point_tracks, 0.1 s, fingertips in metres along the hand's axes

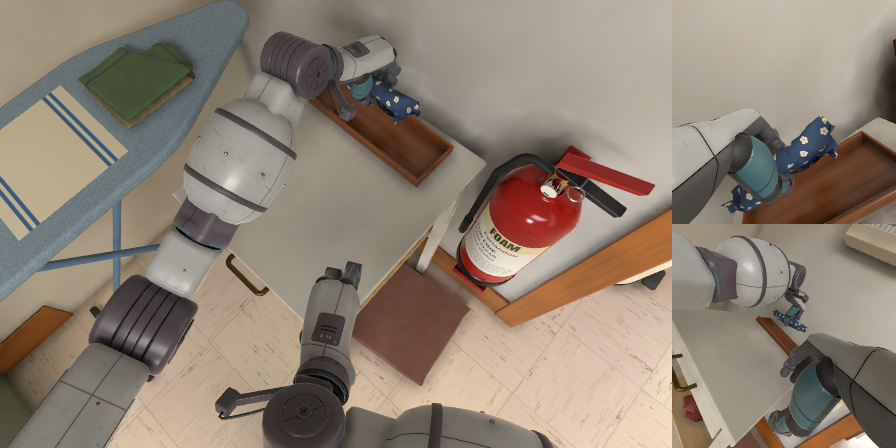R 0 135 651, 12 16 98, 23 -97 12, 60, tips 21 18 153, 30 98 155, 6 98 155. L 84 -266 831, 23 20 95, -67 74 0, 19, tips 22 -38 152, 30 -76 154, 6 -78 154. Base. Camera 782, -6 -37 -93
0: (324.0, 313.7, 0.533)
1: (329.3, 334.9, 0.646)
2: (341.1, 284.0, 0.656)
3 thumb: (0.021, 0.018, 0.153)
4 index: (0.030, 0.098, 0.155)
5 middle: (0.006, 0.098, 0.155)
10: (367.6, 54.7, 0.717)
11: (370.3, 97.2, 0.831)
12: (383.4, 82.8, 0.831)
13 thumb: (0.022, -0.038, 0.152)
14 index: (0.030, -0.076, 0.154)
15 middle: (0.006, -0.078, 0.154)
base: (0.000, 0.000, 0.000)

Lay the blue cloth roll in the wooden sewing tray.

0: (323.4, 313.7, 0.533)
1: (328.8, 334.7, 0.646)
2: (340.6, 284.1, 0.656)
4 index: (0.030, 0.097, 0.155)
5 middle: (0.006, 0.098, 0.154)
10: (370.0, 53.1, 0.718)
11: (375.1, 92.5, 0.833)
12: (383.1, 83.6, 0.832)
13 thumb: (0.022, -0.041, 0.152)
14 index: (0.030, -0.075, 0.153)
15 middle: (0.006, -0.076, 0.154)
